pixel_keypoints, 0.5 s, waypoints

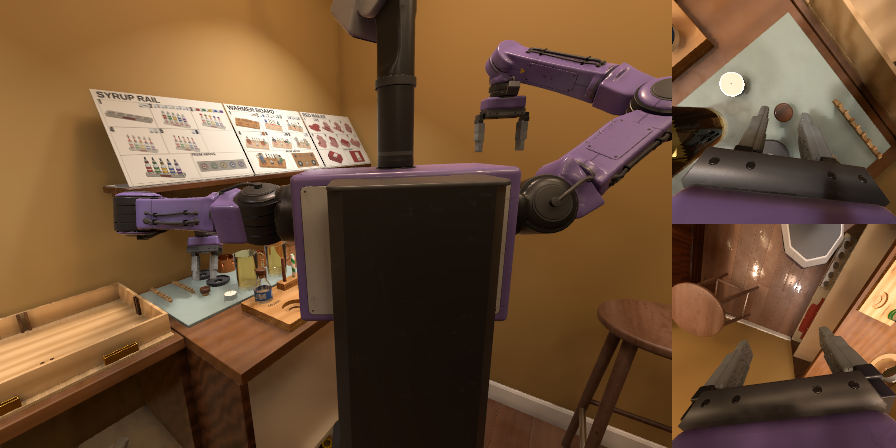R 437 -207 801, 4 97 23, -100 2 8, 94. L -413 163 939, 6 98 -18, -100 5 -3, 42. Base. Camera 428, -4 -97 -23

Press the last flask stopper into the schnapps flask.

R665312500 L371537500360596500380594500 B500500500
